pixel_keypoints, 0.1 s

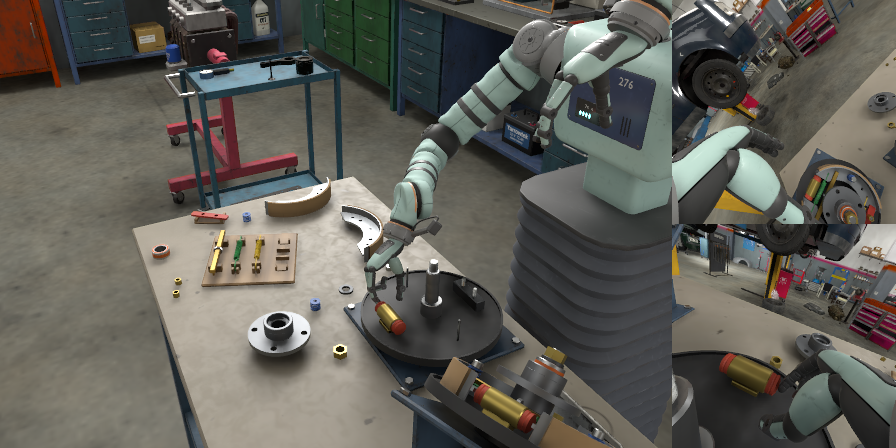R 102 146 1202, 19 98 9, -93 21 -30, 19, tips 13 16 104, 13 60 105, 5 37 62. L 287 -115 735, 3 86 51, 91 -24 34, 81, tips 13 10 103, 18 -89 104, 3 -90 105. Base. Camera 814, -3 -86 -51

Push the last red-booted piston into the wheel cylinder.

R540523497561608495546615496t500500500i503497500m500500500 L753203502766344501702367502
